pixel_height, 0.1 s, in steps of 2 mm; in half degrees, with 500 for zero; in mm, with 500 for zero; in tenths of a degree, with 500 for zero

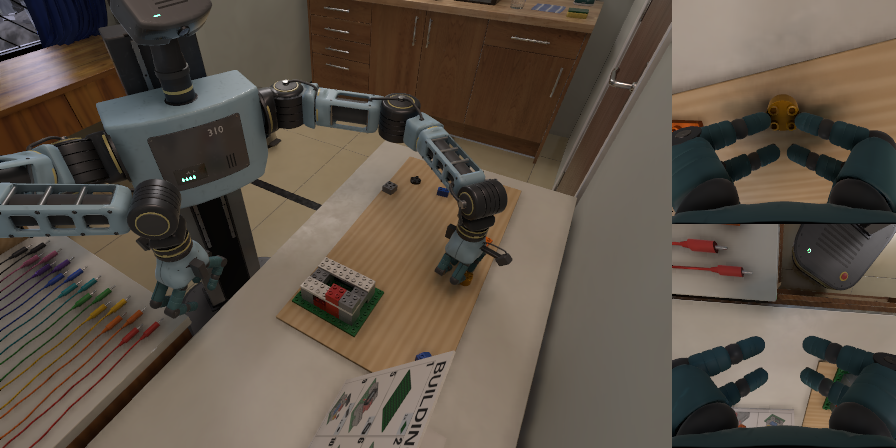R -269 575 403, 0 100 0, 46 0 89, 32, tips 19 -24 109, 19 24 109, -19 24 109, -19 -24 109. L 266 674 530, 0 100 0, -71 0 -70, 20, tips 19 17 109, 19 -19 109, -19 -11 109, -19 11 109. Base. Camera 1451, -1 69 72, 100 2 0

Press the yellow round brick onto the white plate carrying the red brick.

R196296438500500500501t500500500i500500500m500500500r500500500 L456273389500500500485t500493496i500511494m500507494r500493493 B500500500
